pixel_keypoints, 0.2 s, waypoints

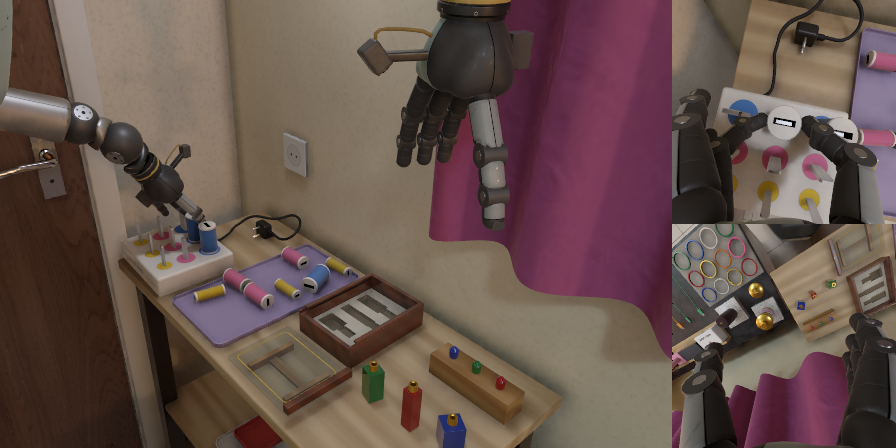R 113 -45 556, 0 88 47, -27 -45 85, 126, tips 0 -75 145, 23 74 147, 0 74 147, -23 74 147. L -306 -19 1245, 38 55 74, 73 32 -61, 32, tips 0 26 144, 23 -80 144, 0 -24 147, -23 -82 144. Base. Camera 673, 0 -88 -47

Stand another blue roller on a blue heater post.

R632237499656479499588390499i500500500m500500500r500500500 L322423494364482491347469497t500508500i500493496m500491500r500493496 B500501500
